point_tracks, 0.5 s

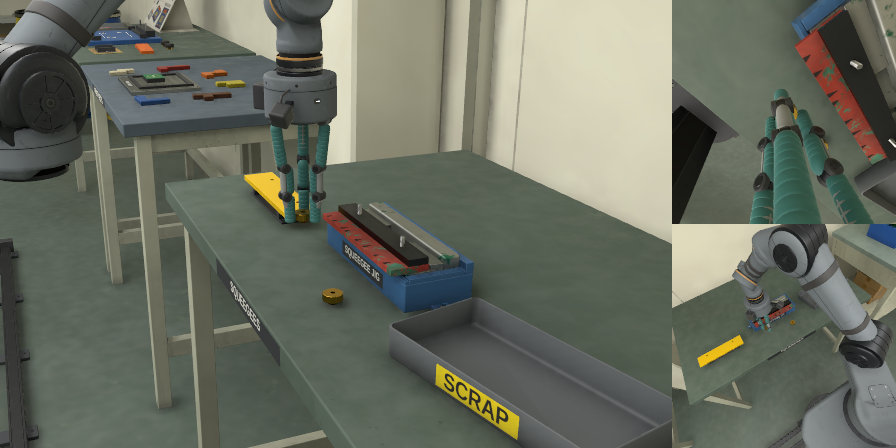R -48 -19 1162, 1 94 34, 88 -17 45, 25. Base. Camera 467, 0 -94 -35
0: (300.3, 128.3, 1.121)
1: (287.9, 212.2, 1.152)
2: (316.0, 207.1, 1.172)
base: (0.000, 0.000, 0.000)

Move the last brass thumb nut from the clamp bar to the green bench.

0: (294.6, 172.4, 1.139)
1: (284.5, 248.9, 1.187)
2: (306.8, 252.8, 1.174)
